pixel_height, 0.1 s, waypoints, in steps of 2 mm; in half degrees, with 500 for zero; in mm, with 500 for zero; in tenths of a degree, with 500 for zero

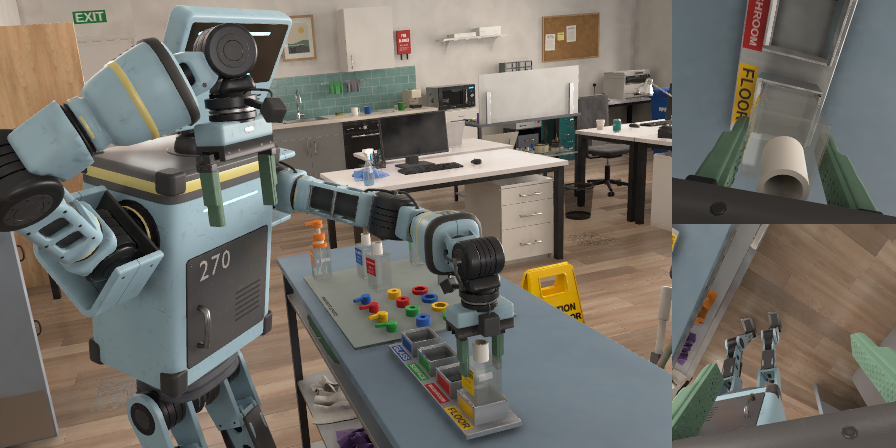R -143 180 826, 0 100 0, -49 0 -87, 110. L 219 554 1010, 0 100 0, 96 0 27, 55. Base. Camera 1515, -2 25 97, 100 9 0

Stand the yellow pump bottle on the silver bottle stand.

R244206667500500500500 L480365480500500500490 B500500500
